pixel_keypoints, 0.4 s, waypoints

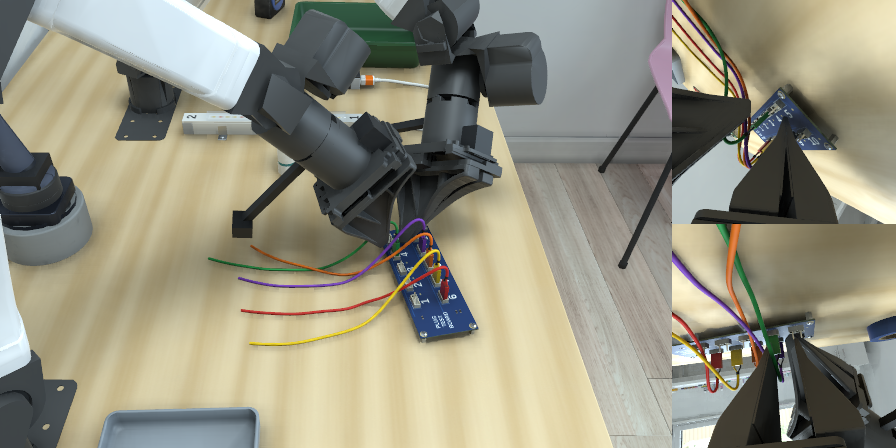R 43 9 724, 68 45 58, -22 -63 74, 19. L 78 10 748, -15 98 -12, 73 19 66, 0. Camera 514, 1 -76 -65

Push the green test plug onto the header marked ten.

R468448495550545496539510496 L582358500
